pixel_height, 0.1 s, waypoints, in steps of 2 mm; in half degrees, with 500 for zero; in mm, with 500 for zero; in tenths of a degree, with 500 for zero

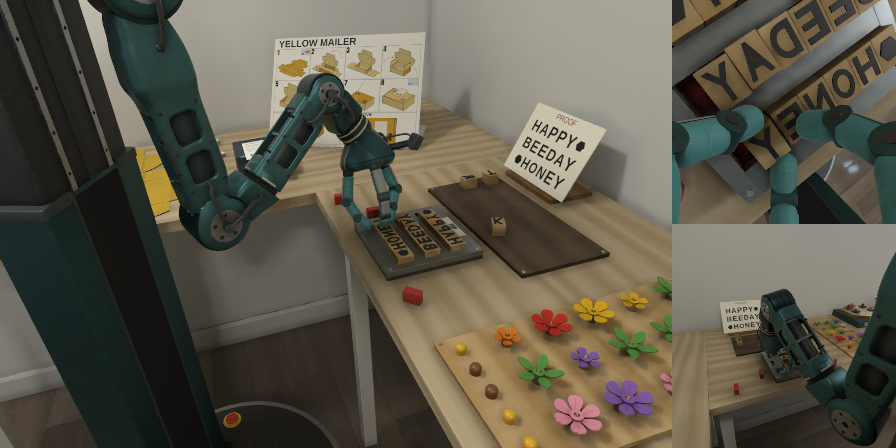R 44 425 758, 15 91 -38, -72 -16 -68, 27, tips 0 -24 152, 16 9 150, -20 12 152. Base. Camera 1317, -4 49 87, 100 9 0

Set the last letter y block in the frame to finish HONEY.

R381220445498500506507t500497499i503502500m497502500 B501500501
